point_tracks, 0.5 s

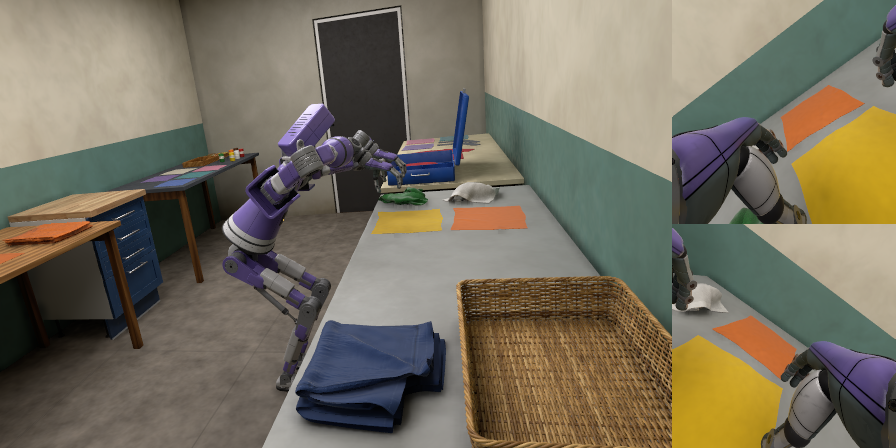R 216 -150 1947, 29 92 25, 94 -22 -27, 69, tips 15 5 125, 21 88 126, 4 89 125, -13 89 122. L 258 -212 2137, 29 93 23, -94 22 28, 69, tips 14 -5 125, 21 -89 126, 4 -89 125, -13 -90 122. Base. Camera 608, -12 -95 -28
0: (380.1, 158.1, 1.917)
1: (377.5, 188.9, 1.959)
2: (398.5, 183.6, 1.935)
3: (0.015, 0.005, 0.125)
4: (0.021, 0.088, 0.126)
5: (0.004, 0.089, 0.125)
6: (-0.013, 0.089, 0.122)
10: (385.6, 149.8, 2.109)
11: (383.0, 178.1, 2.149)
12: (402.2, 173.2, 2.125)
13: (0.014, -0.005, 0.125)
14: (0.021, -0.089, 0.126)
15: (0.004, -0.089, 0.125)
16: (-0.013, -0.090, 0.122)
base: (0.000, 0.000, 0.000)

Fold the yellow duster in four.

0: (386.3, 163.5, 1.905)
1: (382.5, 194.2, 1.948)
2: (403.5, 189.8, 1.926)
3: (0.015, 0.007, 0.125)
4: (0.021, 0.088, 0.125)
5: (0.004, 0.088, 0.125)
6: (-0.013, 0.088, 0.122)
10: (390.7, 154.3, 2.112)
11: (387.4, 182.3, 2.152)
12: (406.0, 178.3, 2.130)
13: (0.015, -0.008, 0.125)
14: (0.021, -0.087, 0.126)
15: (0.004, -0.088, 0.125)
16: (-0.013, -0.089, 0.122)
